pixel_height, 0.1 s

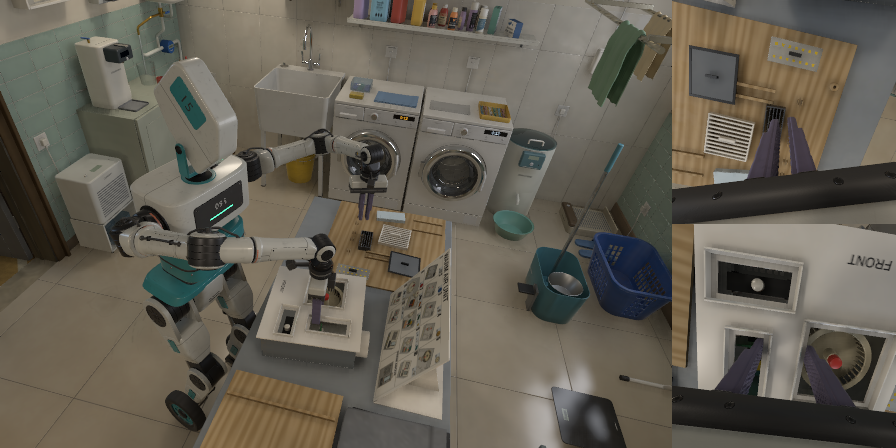R 12 998 845, 0 100 0, 12 0 99, 61. L 166 917 1238, 0 100 0, -99 0 -13, 13. Base. Camera 1105, 4 61 79, 100 -7 0

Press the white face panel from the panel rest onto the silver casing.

R317311102500500500490 L363215188 B500500500
